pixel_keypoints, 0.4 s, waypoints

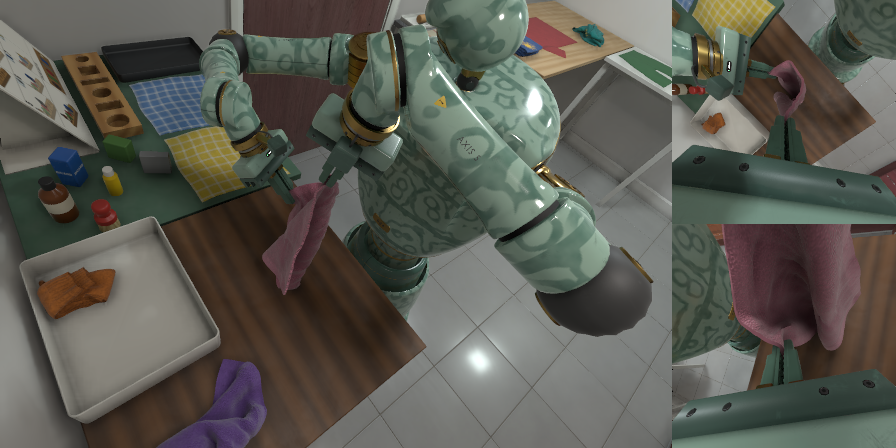R -92 -56 708, 42 68 60, -48 73 -49, 3. L -10 -73 539, -36 40 84, 85 52 11, 3. Base. Camera 716, 21 -59 -78

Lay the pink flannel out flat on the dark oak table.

R447327441465405469459413475 L567411569533470560523468554 B500500500
